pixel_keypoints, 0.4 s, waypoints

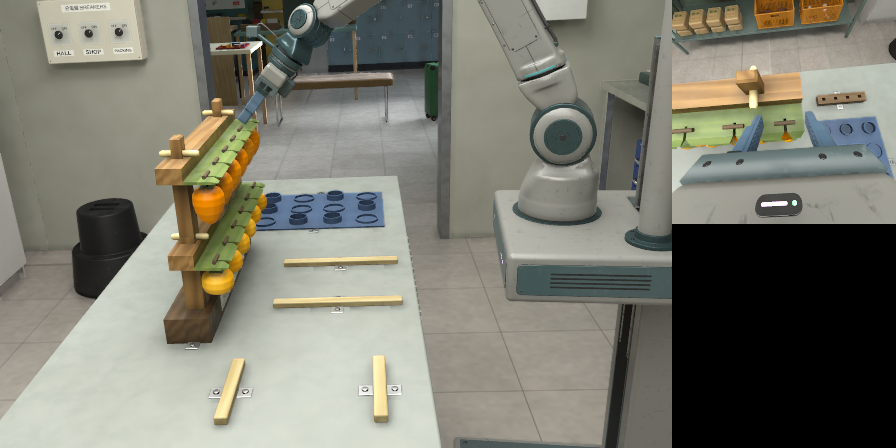R -187 -233 1399, -60 73 31, 4 -36 93, 60. Base. Camera 581, -5 -93 -36

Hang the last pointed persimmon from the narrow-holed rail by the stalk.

R473236487437311487441301488 B500500500
